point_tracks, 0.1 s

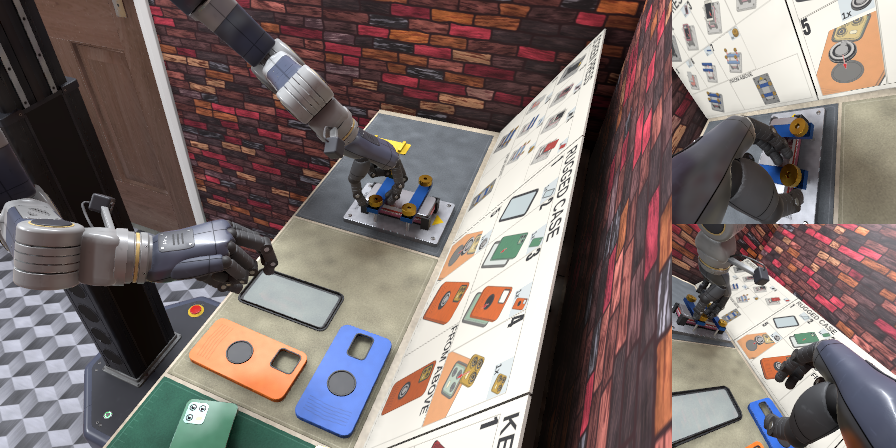R -116 67 679, 53 53 66, 80 -58 -18, 37, tips 15 20 125, 24 73 125, 6 73 125, -10 40 66, -21 39 59. L 73 -49 919, 3 76 65, -99 13 -11, 37, tips 15 -21 124, 23 -72 126, 6 -73 126, -10 -40 66, -22 -39 59. Base. Camera 635, -3 -75 -66
0: (183.2, 226.0, 0.600)
1: (232.3, 284.8, 0.684)
2: (265.1, 260.9, 0.674)
3: (0.015, 0.020, 0.125)
4: (0.024, 0.073, 0.125)
5: (0.006, 0.073, 0.125)
6: (-0.010, 0.040, 0.066)
7: (-0.021, 0.039, 0.059)
10: (376.8, 138.9, 0.840)
11: (360.0, 198.1, 0.916)
12: (390.5, 194.2, 0.922)
13: (0.015, -0.021, 0.124)
14: (0.023, -0.072, 0.126)
15: (0.006, -0.073, 0.126)
16: (-0.010, -0.040, 0.066)
17: (-0.022, -0.039, 0.059)
base: (0.000, 0.000, 0.000)

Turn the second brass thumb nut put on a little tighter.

0: (183.2, 226.0, 0.600)
1: (232.4, 284.7, 0.684)
2: (265.0, 260.9, 0.674)
6: (-0.010, 0.041, 0.066)
10: (376.9, 138.9, 0.840)
11: (361.5, 198.0, 0.916)
12: (389.2, 194.4, 0.921)
13: (0.015, -0.025, 0.124)
14: (0.024, -0.066, 0.126)
15: (0.006, -0.067, 0.126)
17: (-0.021, -0.039, 0.059)
